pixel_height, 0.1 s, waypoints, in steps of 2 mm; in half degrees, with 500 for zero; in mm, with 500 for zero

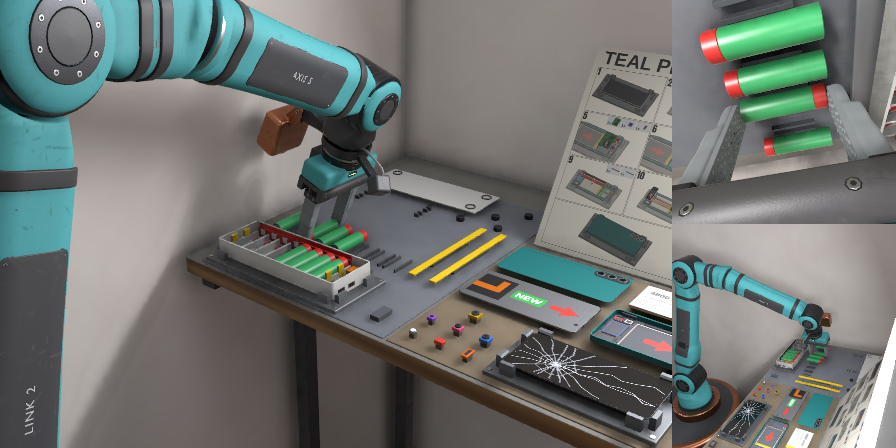R -30 509 1120, -26 94 23, -66 0 -75, 64. Camera 1337, -1 41 91, 100 2 0

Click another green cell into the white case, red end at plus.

R321193439495515502491
